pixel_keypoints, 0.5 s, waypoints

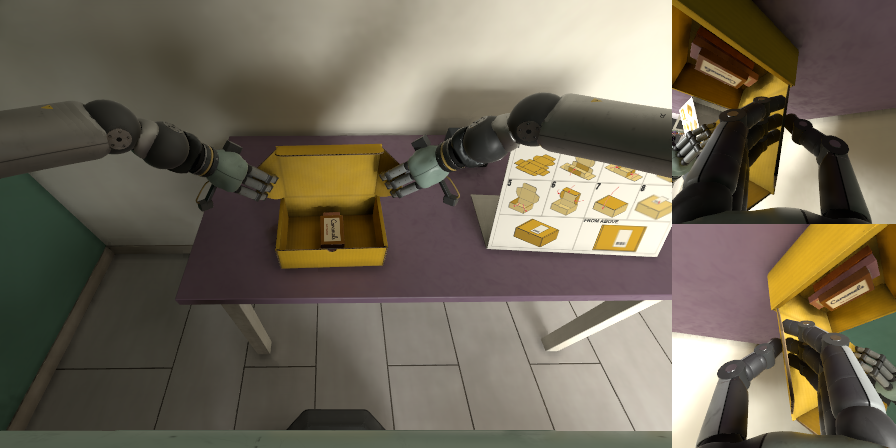R 132 -100 704, -54 18 83, -64 55 -54, 0, tips 0 -9 144, 23 6 146, 0 6 146, -23 7 146. L -164 -93 698, 53 16 84, -67 -53 52, 0, tips 0 8 145, 23 -6 146, 0 -8 146, -23 -8 146. Base. Head 0 52. Camera 658, 0 -61 -79

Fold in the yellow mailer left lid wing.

R581436473551442490544445494t500512495i500495497m500491495r500494498 L400440475432444491442448491t500485493i500507498m500506497r500509497 B500500500
